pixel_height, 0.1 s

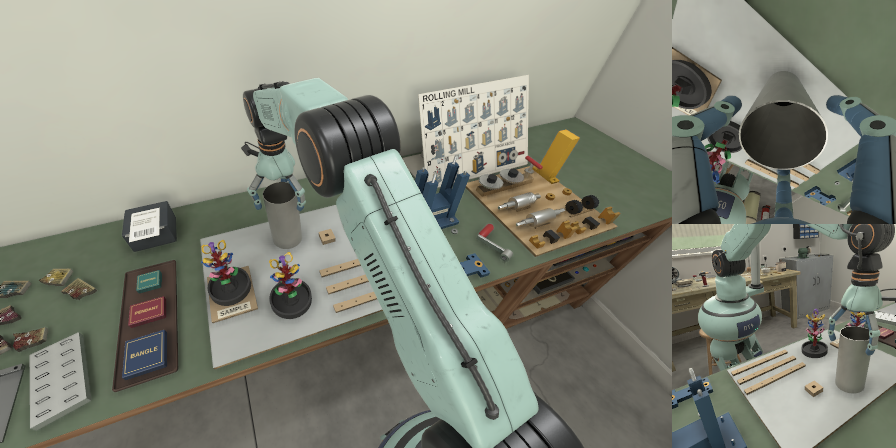R -145 564 627, 0 100 0, 88 0 47, 106, tips 0 -61 146, 53 31 147, -53 30 147. Base. Camera 736, 0 73 69, 100 0 0

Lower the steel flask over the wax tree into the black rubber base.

R280197170500500500501t500500500i500500500m500500500
